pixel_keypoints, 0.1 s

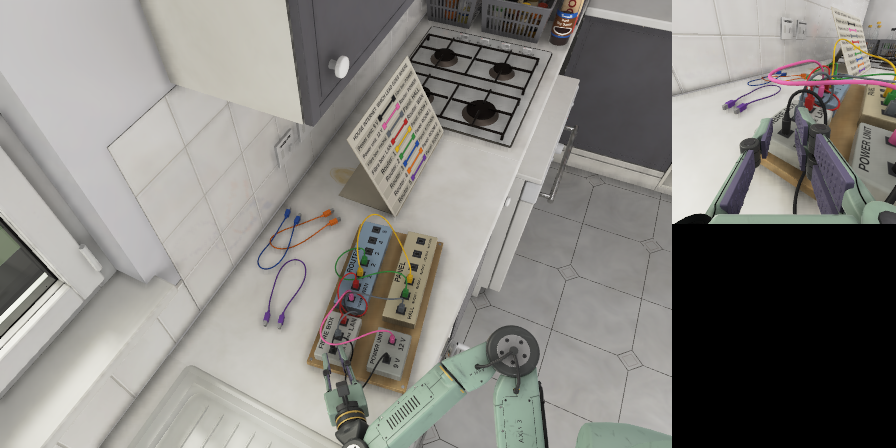R -4 315 1170, -22 -60 77, 97 -24 8, 26. Base. Camera 1197, -6 -61 -79

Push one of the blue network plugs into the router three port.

R503782458482728473501715471 B500500500
